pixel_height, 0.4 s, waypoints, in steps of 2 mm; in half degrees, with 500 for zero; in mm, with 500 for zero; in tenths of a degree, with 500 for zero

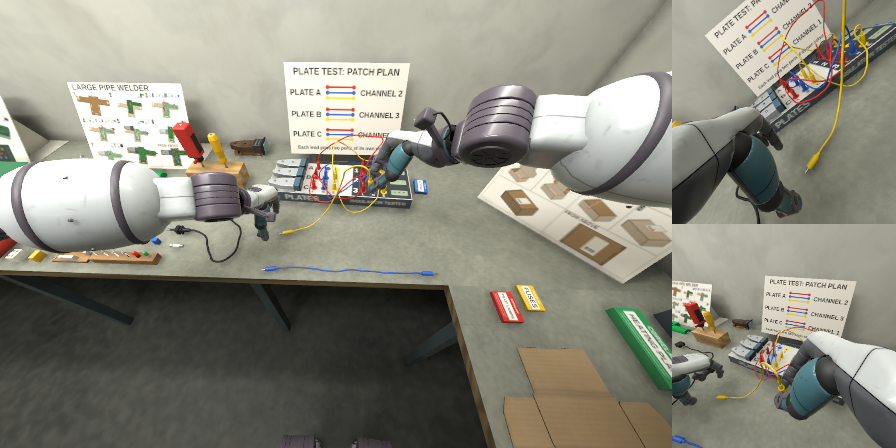R 87 342 405, -50 86 -4, -5 2 100, 0, tips 22 43 153, 24 70 155, 9 56 79. L -194 512 426, -4 100 5, -15 5 -99, 52, tips 21 -7 153, 21 -106 155, 9 -54 92. Base. Camera 1350, 0 78 63, 100 0 0

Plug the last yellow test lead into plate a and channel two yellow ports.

R362169518500500500501t503516495i503485495m500500500 L268219421497505500476t500484500i501517500m500499500 B500500500
